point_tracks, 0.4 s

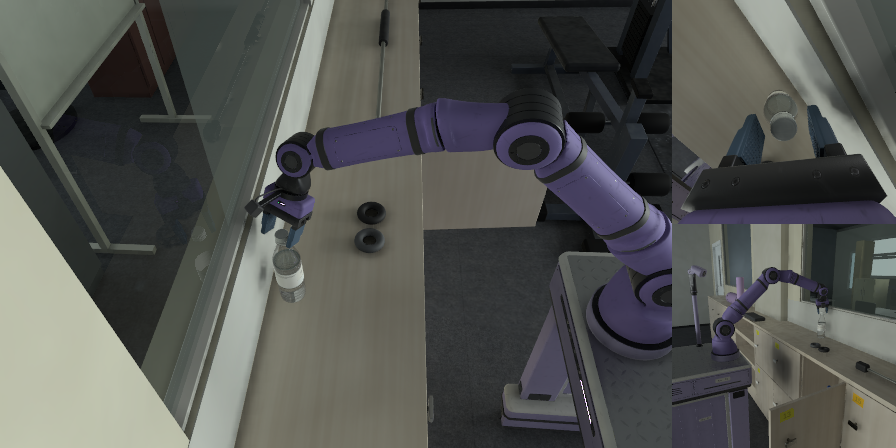R -118 19 1113, -25 81 53, -84 -45 29, 55. Camera 2023, -6 -68 -73
0: (291.4, 183.9, 1.050)
1: (294.2, 239.9, 1.102)
2: (265.7, 224.0, 1.124)

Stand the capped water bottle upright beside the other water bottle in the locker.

0: (302.1, 185.3, 1.073)
1: (292.4, 243.3, 1.102)
2: (267.7, 224.1, 1.130)
